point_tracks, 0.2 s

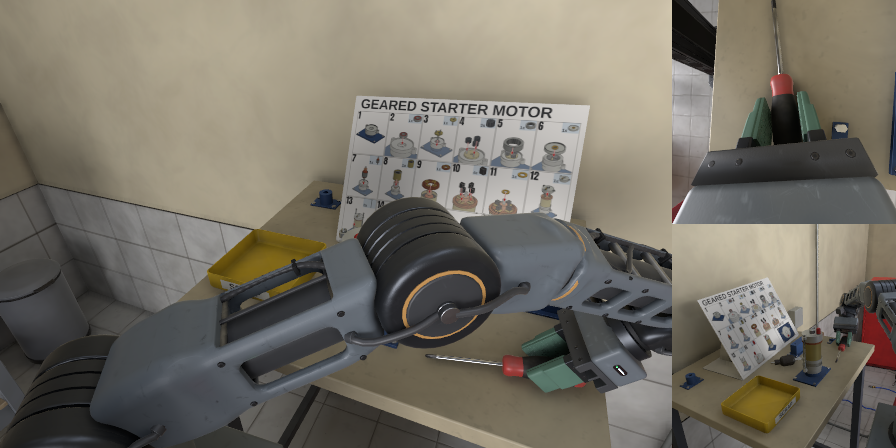R 270 185 536, -65 55 52, 23 -51 83, 33. Base. Camera 471, -6 -86 -51
0: (634.0, 325.4, 0.474)
1: (543.7, 380.5, 0.514)
2: (536.2, 348.3, 0.558)
base: (0.000, 0.000, 0.000)

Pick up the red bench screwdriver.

0: (634.6, 324.2, 0.473)
1: (541.6, 369.0, 0.527)
2: (538.7, 356.7, 0.544)
